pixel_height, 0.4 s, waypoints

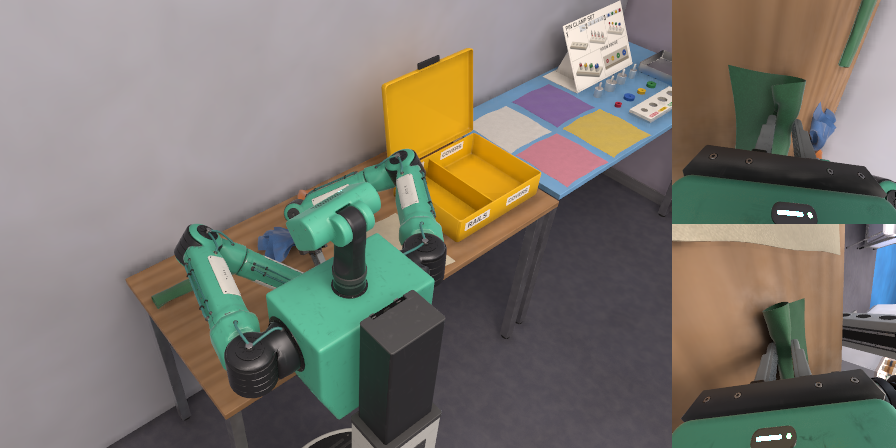R -59 1492 1420, 39 76 -52, 46 -65 -60, 20. L -155 1493 1325, -45 66 61, -40 -75 52, 25. Base. Camera 1519, -1 67 74, 100 1 0

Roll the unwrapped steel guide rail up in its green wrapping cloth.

R322269027500499500490 L291292028501499500475 B500500500
